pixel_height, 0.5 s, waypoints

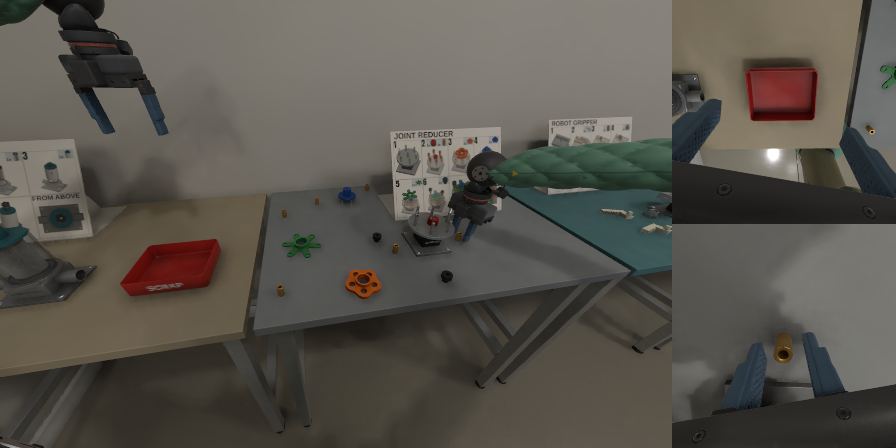R 381 425 543, 0 100 0, 43 0 -90, 34. L -420 108 495, -1 100 0, 100 1 -8, 110. Base. Camera 451, 0 58 81, 100 0 0

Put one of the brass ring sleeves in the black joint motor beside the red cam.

R459233024500500500468 L132127343 B500500500
